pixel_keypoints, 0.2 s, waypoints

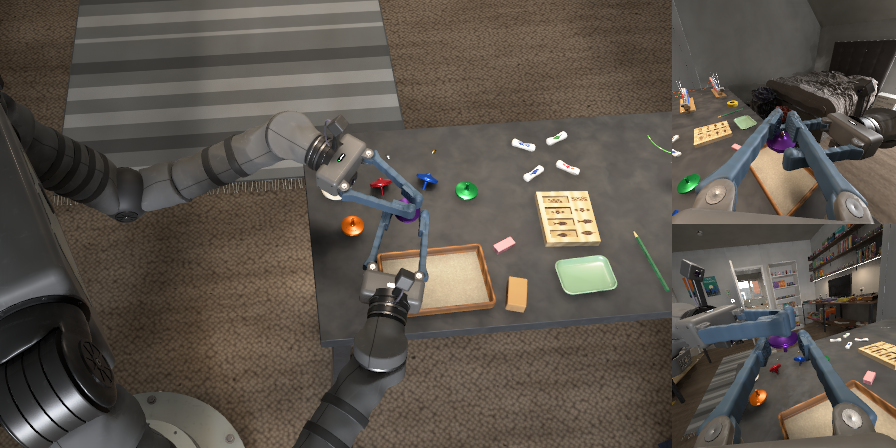R 118 -11 1292, 20 -86 47, 98 19 -8, 43. L 126 -32 1262, 84 49 -24, -55 75 -36, 6. Camera 1235, 1 -56 -83

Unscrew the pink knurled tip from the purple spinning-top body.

R568596490550499491581500495 L518418500565490494577471495
